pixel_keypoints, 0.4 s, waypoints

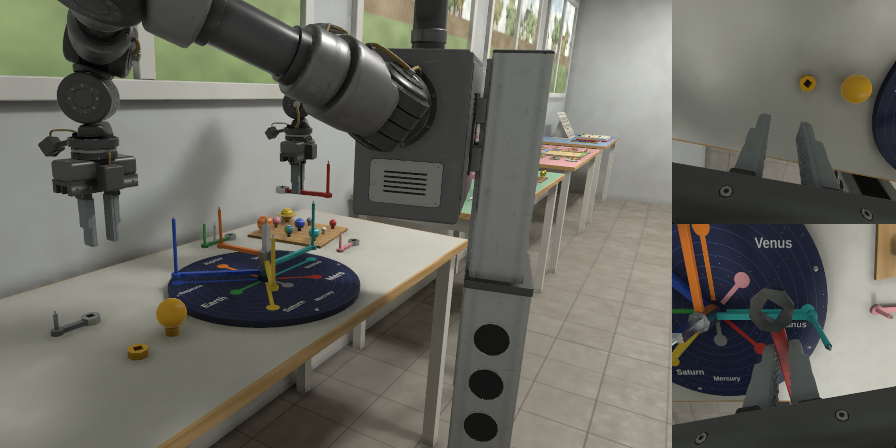R -97 -90 1299, -3 96 27, 34 -24 91, 11. L -364 18 802, -3 97 26, 54 -20 82, 26. Base. Camera 469, 3 -96 -26

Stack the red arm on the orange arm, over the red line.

R448388415448467420447464414 L260401500280511500253520500 B500500500
